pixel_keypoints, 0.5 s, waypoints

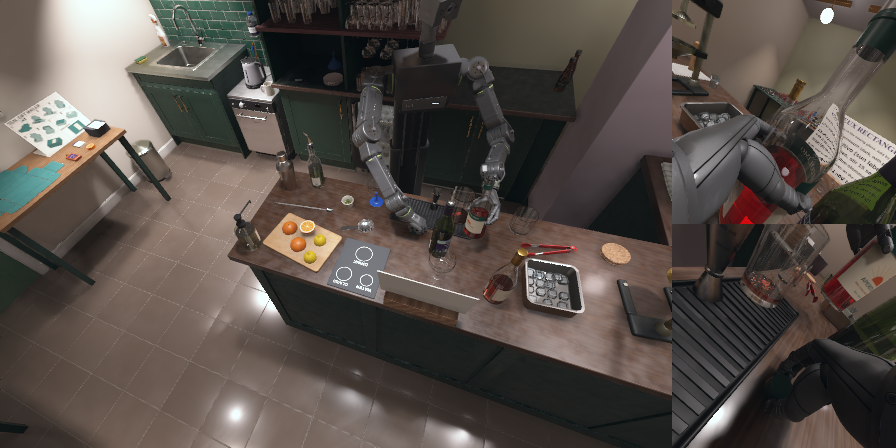R 351 29 1360, 10 61 79, 94 20 -28, 26, tips 13 15 105, 20 54 106, 6 54 105, -9 36 47, -18 35 43. L 524 -33 1146, -73 68 -1, -56 -59 57, 70, tips 12 4 104, 17 -83 106, 3 -74 106, -11 -76 103, -23 -79 90. Base. Camera 1141, -10 -61 -79

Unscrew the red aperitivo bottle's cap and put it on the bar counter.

R582484505576509503582511506t501509499i499494498m500496499r500500500l500500500 L665451499633476496649493503t509440489i500528501m500517496r500501500l500500500 B500500500
